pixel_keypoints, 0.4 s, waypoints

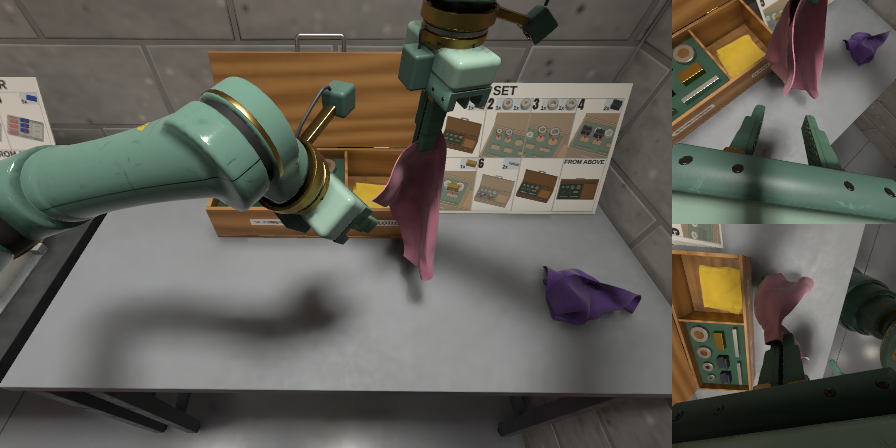R 114 -109 412, -2 64 77, 28 74 -61, 2. L 23 -18 412, 46 18 87, 61 65 -46, 45. Base. Head 0 50. Camera 603, 0 -64 -77

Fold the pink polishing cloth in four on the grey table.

R613221498584366495589378502 L465437500533502500501455500 B500500500
